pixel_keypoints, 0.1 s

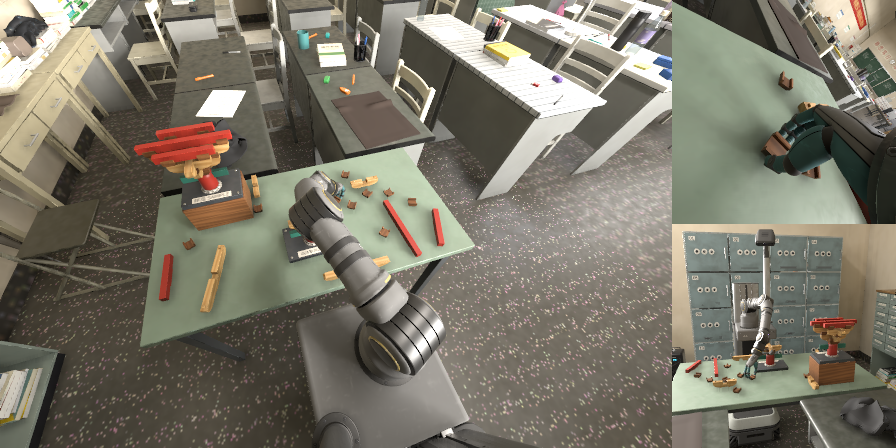R -3 -99 983, 0 57 82, 59 -66 46, 28, tips 14 20 105, 18 61 105, 3 61 105. Base. Head -17 55. Camera 767, 0 -58 -82

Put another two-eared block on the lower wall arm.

R498430500496466504501459497t500509497i499494500m500495499 B500500500
